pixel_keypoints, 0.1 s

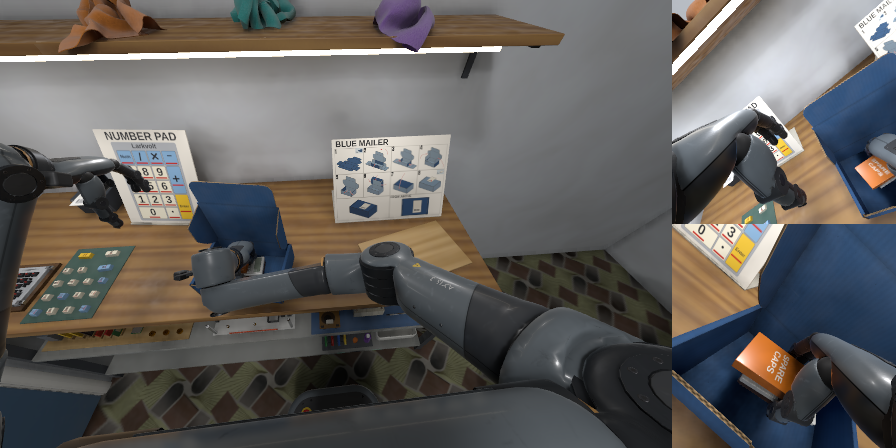R -275 130 674, 0 64 77, -6 -77 64, 50, tips 16 12 123, 26 78 125, 6 78 125, -14 43 56. L -424 -43 457, -1 59 80, 4 80 -59, 78, tips 16 0 124, 28 -94 125, 6 -94 125, -13 -40 67. Base. Head -6 49. Camera 1517, 0 -65 -76

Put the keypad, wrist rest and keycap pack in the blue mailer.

R398535531409580535413556520t502520498i499490498m500490498r500500500 L238392498279497494305440502t500500500i500500500m500500500r500500500 B500500500 E499500
